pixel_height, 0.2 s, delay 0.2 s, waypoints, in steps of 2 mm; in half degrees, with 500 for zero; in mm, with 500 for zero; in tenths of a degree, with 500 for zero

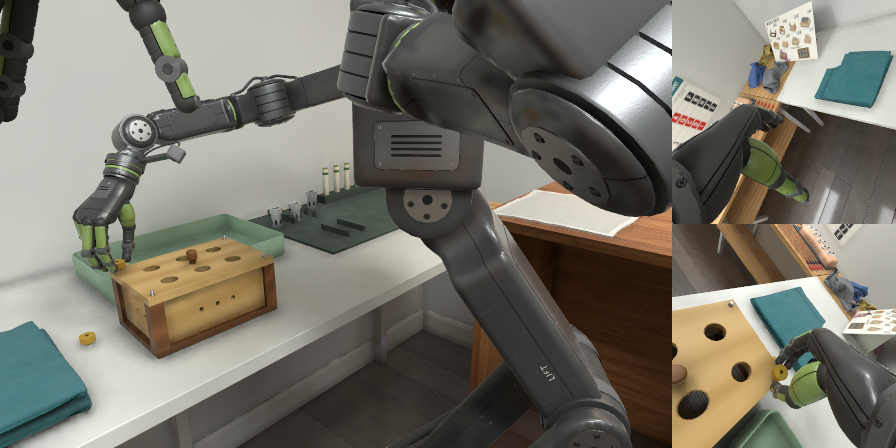R -383 308 779, 1 100 0, -35 1 -94, 25, tips 15 27 124, 24 66 125, 7 68 125, -10 40 65, -22 39 59. L -160 18 331, 1 100 0, 99 -1 12, 96, tips 15 12 123, 21 -106 124, 4 -106 125, -13 -107 122, -28 -104 102. Base. Camera 1192, -1 31 95, 100 3 0

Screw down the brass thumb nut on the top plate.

R116260441499470500494t500503500i500499500m500496500r500500500l501500500 L092099587500500500500 B500500500
